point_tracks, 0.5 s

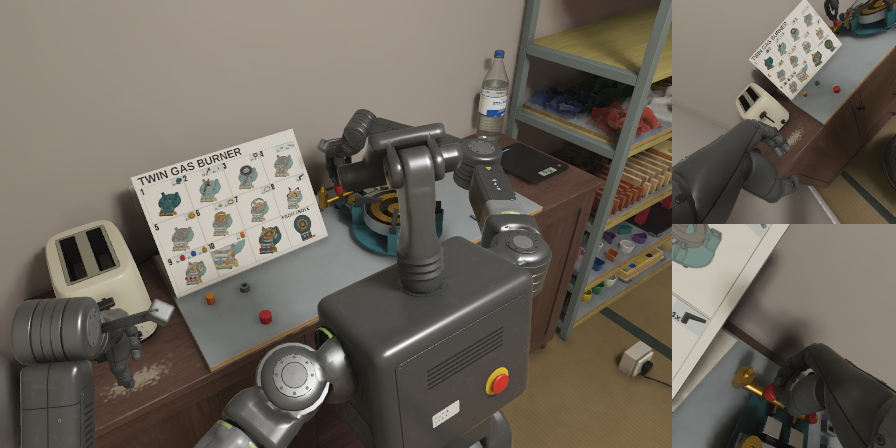R 6 -128 1444, 5 81 59, -52 -48 71, 0, tips 15 41 123, 23 54 125, 7 53 124, -10 40 65, -21 39 59. L -304 211 742, 5 81 58, 29 55 -78, 34, tips 15 -23 124, 23 -71 126, 6 -71 126, -10 -40 66, -22 -39 60. Base. Camera 847, -5 -81 -59
0: (334.9, 140.3, 1.373)
1: (339.0, 179.7, 1.436)
2: (335.4, 176.8, 1.451)
3: (0.015, 0.041, 0.123)
4: (0.023, 0.054, 0.125)
5: (0.007, 0.053, 0.124)
6: (-0.010, 0.040, 0.065)
7: (-0.021, 0.039, 0.059)
10: (101.7, 308.7, 0.672)
11: (127.3, 381.1, 0.721)
12: (128.5, 353.0, 0.763)
13: (0.015, -0.023, 0.124)
14: (0.023, -0.071, 0.126)
15: (0.006, -0.071, 0.126)
16: (-0.010, -0.040, 0.066)
17: (-0.022, -0.039, 0.060)
base: (0.000, 0.000, 0.000)

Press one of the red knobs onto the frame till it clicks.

0: (335.5, 144.7, 1.379)
1: (339.8, 183.9, 1.441)
2: (335.6, 180.7, 1.457)
3: (0.015, 0.038, 0.125)
4: (0.024, 0.056, 0.125)
5: (0.007, 0.056, 0.125)
6: (-0.010, 0.041, 0.066)
10: (101.7, 309.0, 0.671)
11: (127.3, 381.5, 0.720)
12: (128.6, 353.4, 0.762)
13: (0.015, -0.022, 0.124)
17: (-0.021, -0.039, 0.060)
